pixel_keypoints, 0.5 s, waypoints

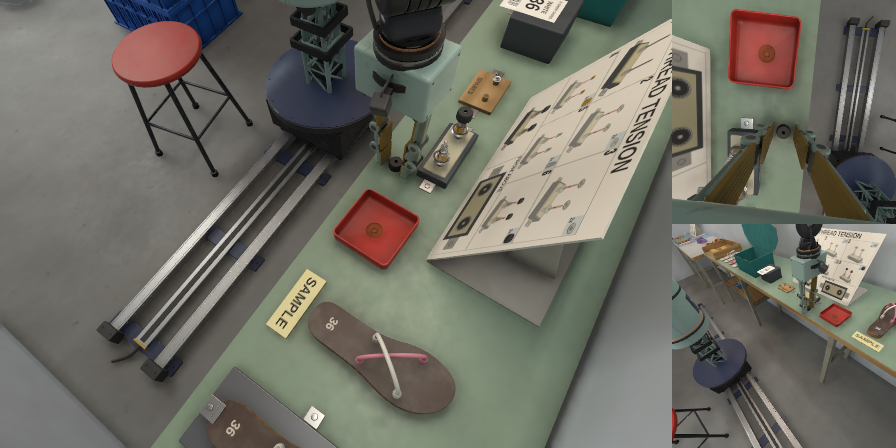R 110 -121 725, 7 46 89, -78 -53 33, 40. Camera 1381, -7 -46 -89

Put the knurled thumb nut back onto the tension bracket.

R563331501566407506550394495
